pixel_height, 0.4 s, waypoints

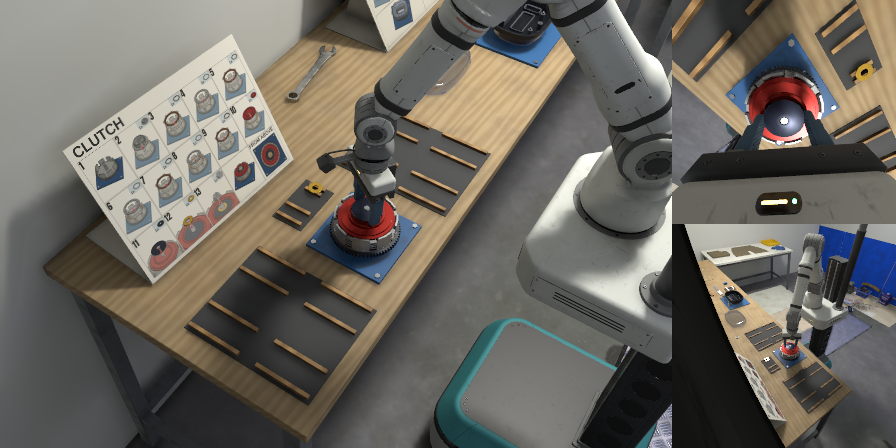R 79 1027 884, -1 100 0, -40 0 92, 57. Base. Camera 1118, 1 77 63, 100 -2 0

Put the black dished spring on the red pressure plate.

R366208084500500500511 B500500500
